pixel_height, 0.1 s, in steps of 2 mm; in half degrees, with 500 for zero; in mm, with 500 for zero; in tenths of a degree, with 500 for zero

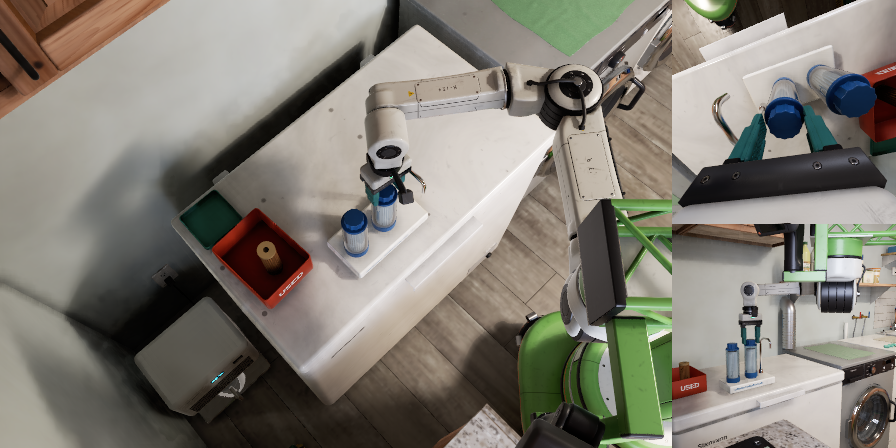R 30 1149 566, 0 100 0, -82 0 -57, 53. Base. Camera 2204, -6 92 39, 100 7 0

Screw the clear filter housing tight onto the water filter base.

R384190528500447500500 B500500500
